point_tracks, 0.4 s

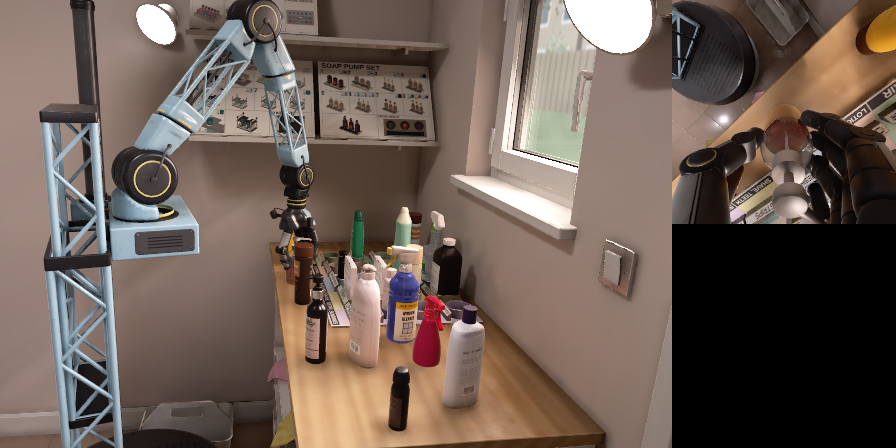R -131 116 1764, -4 97 26, 59 -18 78, 55, tips 0 -37 175, 30 30 177, 0 41 178, -30 28 177. Camera 644, 4 -97 -25
0: (295.0, 223.1, 1.733)
1: (286.4, 262.0, 1.734)
2: (301.7, 256.5, 1.794)
3: (0.000, -0.037, 0.175)
4: (0.030, 0.030, 0.177)
5: (0.000, 0.041, 0.178)
6: (-0.030, 0.028, 0.177)

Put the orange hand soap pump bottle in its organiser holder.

0: (301.2, 206.7, 1.707)
1: (293.9, 245.7, 1.714)
2: (306.4, 241.6, 1.762)
3: (0.000, -0.015, 0.170)
4: (0.030, 0.022, 0.175)
5: (0.000, 0.022, 0.175)
6: (-0.030, 0.022, 0.175)
